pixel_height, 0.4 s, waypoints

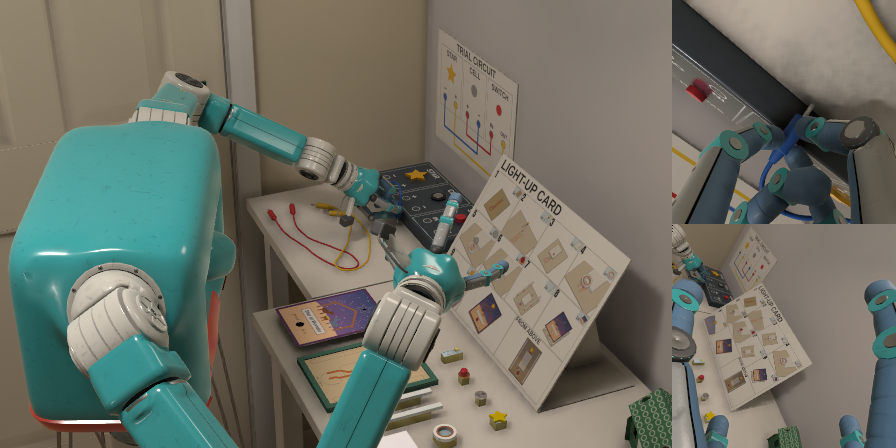R 122 727 1198, 30 11 95, 94 12 -31, 126, tips 0 -73 123, 72 0 123, 0 72 123, -72 0 123. L 104 1117 2031, 77 61 19, -60 79 -14, 0, tips 0 20 123, 9 0 124, 0 17 79, -10 0 124. Base. Camera 1159, -1 50 87, 100 2 0

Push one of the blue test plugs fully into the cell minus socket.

R444252432 L397204043t500500500i490500495m500500500r510500495
